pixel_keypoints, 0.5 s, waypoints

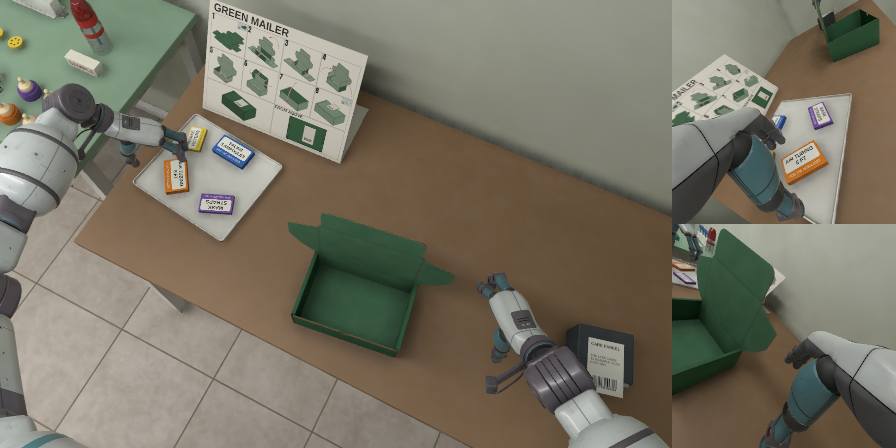R 315 195 1096, -2 26 96, -9 -96 26, 119, tips 22 -14 152, 30 129 154, 6 130 155. L -445 -165 1353, 2 39 92, -98 18 -5, 96, tips 21 0 153, 30 -116 155, 6 -116 154. Base. Camera 1260, 0 -40 -92

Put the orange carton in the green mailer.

R673633500t499500500i500500500m500500499 L321381521317423519356413519t500493500i500507500m500509500 B500500500
